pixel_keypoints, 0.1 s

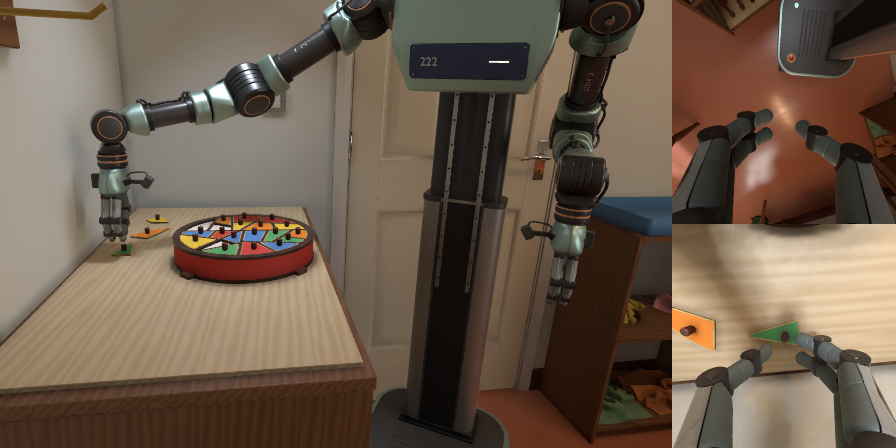R -490 18 1000, -3 96 29, 11 29 -95, 25, tips 0 -22 146, 12 21 147, -12 20 146. L 433 136 864, -4 96 29, 38 -25 89, 25, tips 0 21 145, 12 -20 147, -12 -20 147. Base. Camera 382, 3 -96 -29

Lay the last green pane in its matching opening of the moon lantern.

R279436501288510498282518504t500505500i500496500m500496500 L729515500717596497719607503t500500500i500500500m500500500 B500500500
